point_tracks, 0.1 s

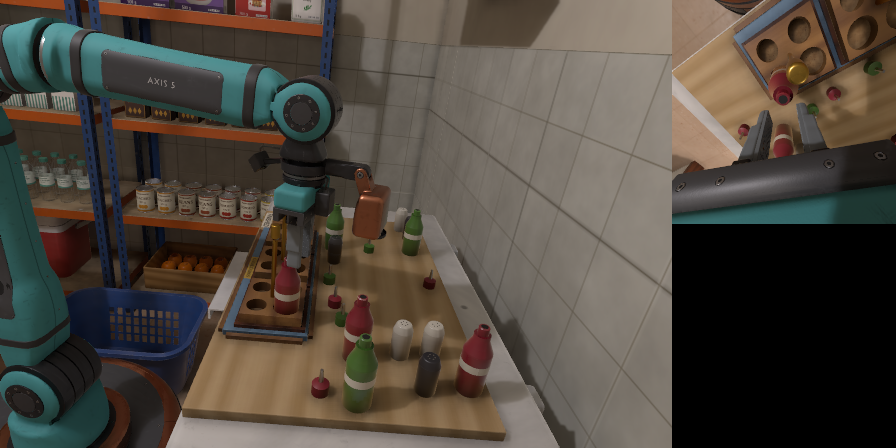R -58 47 668, -9 91 39, 29 -35 89, 30. Camera 472, 9 -91 -39
0: (303.1, 180.2, 0.621)
1: (292.0, 259.9, 0.646)
2: (303.9, 246.6, 0.690)

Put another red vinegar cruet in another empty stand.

0: (339.9, 187.2, 0.592)
1: (326.2, 271.1, 0.615)
2: (337.3, 254.9, 0.665)
